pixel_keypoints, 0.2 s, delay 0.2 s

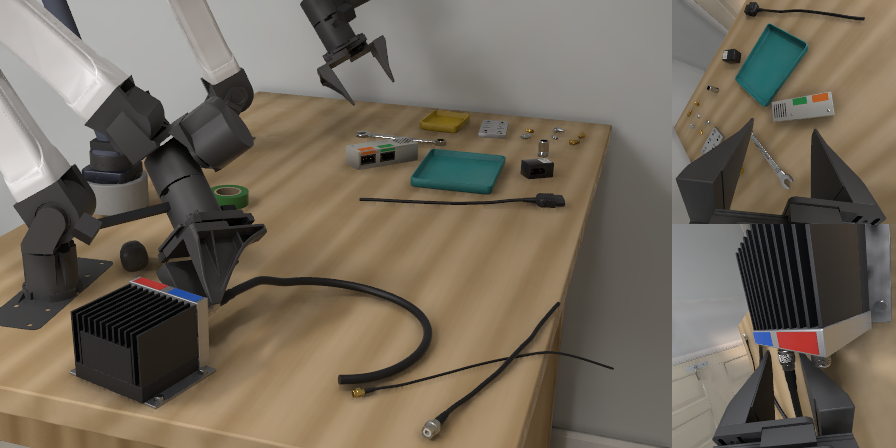R -139 83 1038, 44 82 -36, -57 56 60, 35. L 59 -231 1682, 50 86 -2, -86 50 0, 75. Camera 510, 1 -93 -36

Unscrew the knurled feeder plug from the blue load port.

R324484499374614507361635492
